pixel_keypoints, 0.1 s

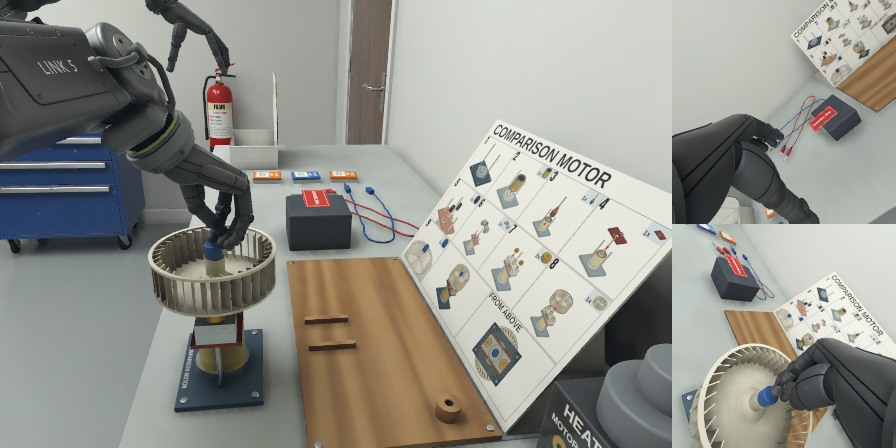R -134 14 530, -3 91 41, 78 -23 58, 0, tips 11 49 98, 17 37 103, 3 42 105, -11 43 102, -24 44 92. L -266 -300 909, -4 92 40, -99 3 -16, 81, tips 13 10 103, 18 -89 104, 3 -90 105, -11 -90 102, -24 -88 86. Base. Camera 1266, 4 -92 -40

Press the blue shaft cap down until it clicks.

R369354499369517497385510497t504512493i499491494m501492497l500500500 L356162499 B500500500
